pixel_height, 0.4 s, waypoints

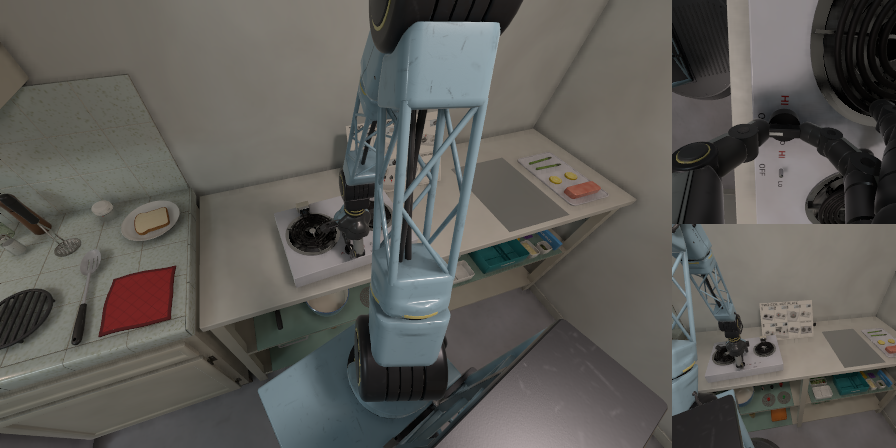R 49 740 535, -2 100 3, -35 -3 94, 27, tips 0 -26 175, 30 95 176, 0 25 177, -30 94 176. Camera 841, 0 76 65, 100 0 0

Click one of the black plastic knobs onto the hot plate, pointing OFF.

R350247089499500499485t500522491i500499501m500465484r500500500
